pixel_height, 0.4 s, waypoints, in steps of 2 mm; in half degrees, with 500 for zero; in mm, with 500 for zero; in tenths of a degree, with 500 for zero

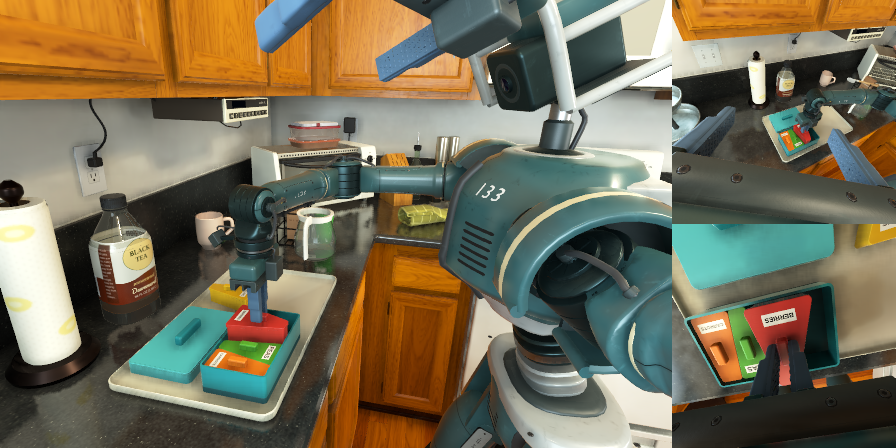R -133 388 600, 1 100 0, 22 0 98, 12. L 3 -29 300, -67 41 61, 71 11 70, 110. Base. Camera 1398, 1 33 94, 100 -2 0

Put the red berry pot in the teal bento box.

R258316500500500500496 L341048714
